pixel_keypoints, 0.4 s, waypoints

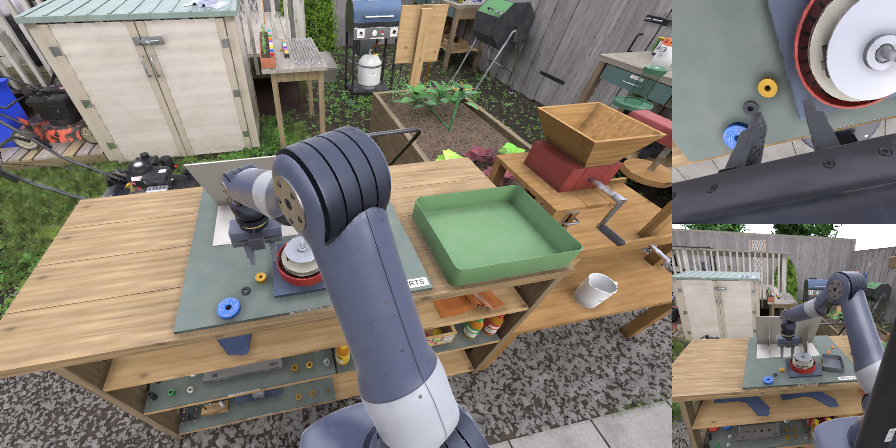R -181 83 737, 0 72 70, 98 -14 15, 42. Base. Camera 690, 0 -72 -70

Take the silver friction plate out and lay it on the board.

R450459501443517501467512501 B500500500
